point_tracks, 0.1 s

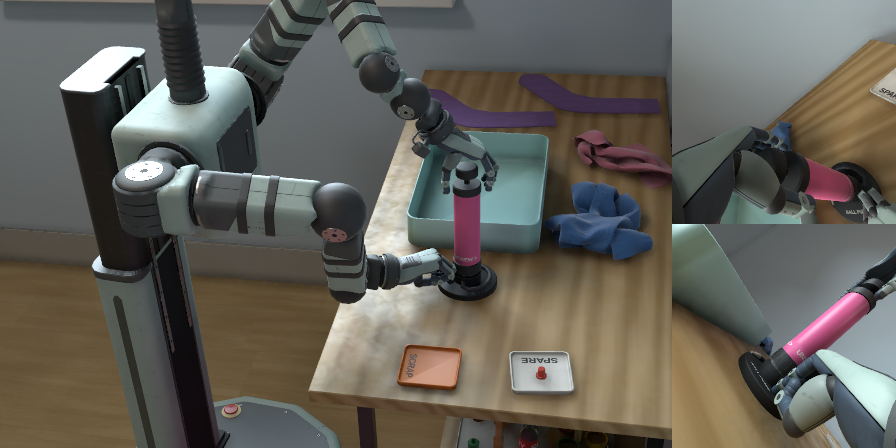R 209 108 1907, 68 54 50, 71 -66 -25, 0, tips 18 37 67, 14 43 105, 5 37 62, -9 34 56. L 233 -67 1805, 6 84 54, -99 11 -6, 62, tips 12 -2 104, 18 -76 105, 3 -77 105, -10 -75 102. Base. Camera 1158, -7 -84 -54
0: (405.4, 246.9, 1.847)
1: (442.7, 284.0, 1.910)
2: (450.6, 277.1, 1.905)
3: (0.018, 0.037, 0.067)
4: (0.014, 0.043, 0.105)
5: (0.005, 0.037, 0.062)
6: (-0.009, 0.034, 0.056)
10: (467.2, 125.1, 1.740)
11: (444.0, 187.9, 1.803)
12: (489.4, 183.0, 1.808)
13: (0.012, -0.002, 0.104)
14: (0.018, -0.076, 0.105)
15: (0.003, -0.077, 0.105)
16: (-0.010, -0.075, 0.102)
base: (0.000, 0.000, 0.000)

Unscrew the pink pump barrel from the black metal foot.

0: (405.3, 248.8, 1.849)
1: (442.2, 286.2, 1.912)
2: (450.0, 279.3, 1.907)
3: (0.018, 0.037, 0.068)
4: (0.014, 0.040, 0.103)
6: (-0.009, 0.034, 0.055)
10: (466.7, 124.3, 1.740)
11: (444.8, 182.0, 1.818)
12: (488.9, 187.1, 1.793)
13: (0.012, -0.004, 0.104)
14: (0.018, -0.075, 0.105)
15: (0.003, -0.076, 0.105)
16: (-0.010, -0.077, 0.102)
